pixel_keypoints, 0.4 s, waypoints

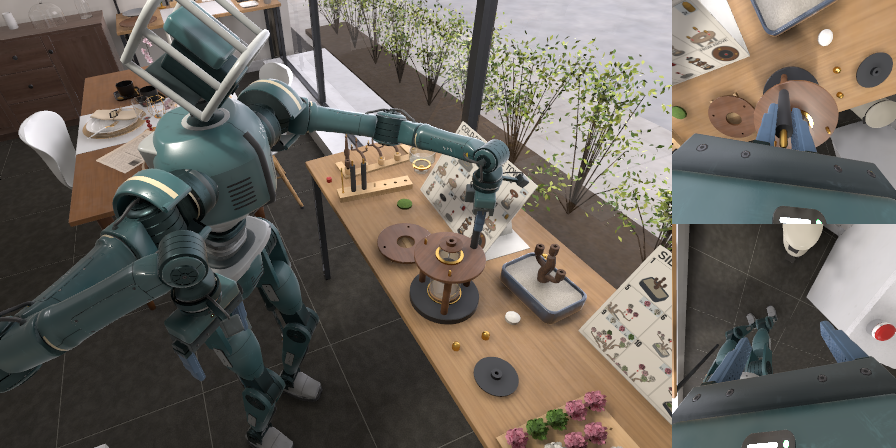R -192 204 734, 7 75 65, -51 59 -63, 97. L 375 -2 1161, 7 75 66, -24 65 -72, 19. Base. Camera 1053, -7 -75 -66

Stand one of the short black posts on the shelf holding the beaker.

L648444501641504504641493498 B500500500
